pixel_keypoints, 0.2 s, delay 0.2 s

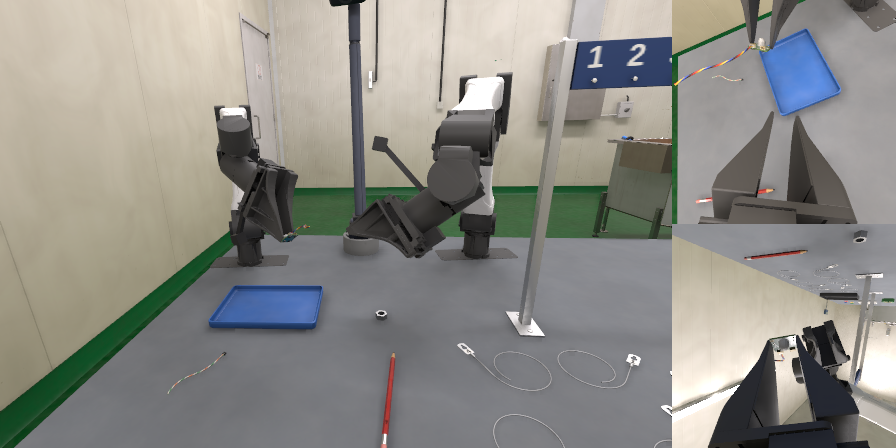R -92 20 597, 69 54 -48, 58 0 82, 24. L 34 8 573, -75 57 35, 49 10 87, 21. Camera 369, -3 -95 -31

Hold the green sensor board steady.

R408466509447505520457508509 L562452475508514483495512472
